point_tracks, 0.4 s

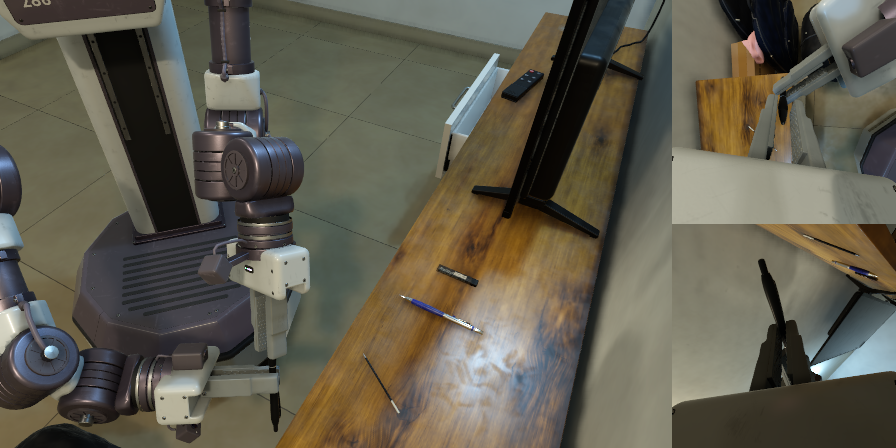R -65 191 595, 100 -3 3, -3 -18 98, 8. L -79 159 589, 2 98 18, -66 -13 74, 18. Camera 664, 0 -71 -70
0: (183.9, 381.6, 0.592)
1: (281.3, 383.7, 0.581)
2: (283.0, 372.3, 0.609)
10: (265.7, 258.4, 0.567)
11: (261.3, 348.9, 0.603)
12: (278.7, 359.1, 0.575)

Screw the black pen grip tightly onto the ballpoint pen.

0: (184.0, 381.5, 0.592)
1: (281.7, 381.8, 0.585)
2: (282.9, 373.8, 0.605)
10: (266.2, 258.8, 0.567)
11: (255.1, 354.9, 0.588)
12: (286.2, 353.8, 0.589)
